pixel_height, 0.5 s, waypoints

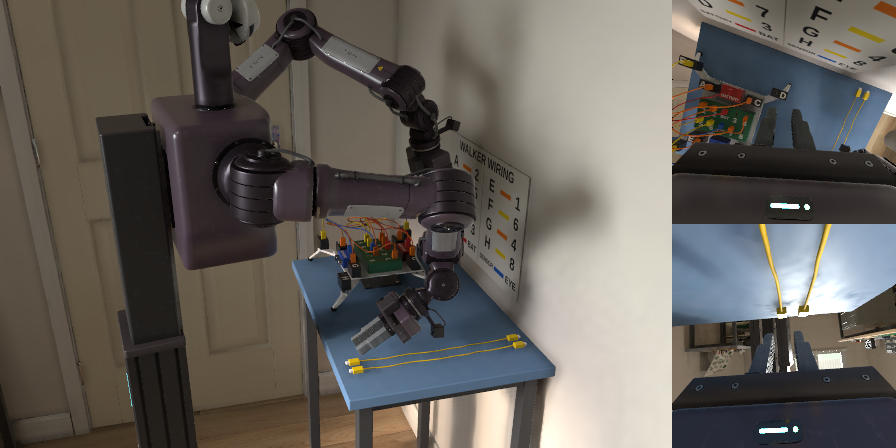R 38 742 1137, -81 55 -21, 24 0 -97, 25. L 225 523 1417, 24 96 12, 46 0 -89, 19. Base. Camera 789, -1 38 92, 100 2 0

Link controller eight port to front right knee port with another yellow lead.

R359356015500501500494 L435195266 B500500500
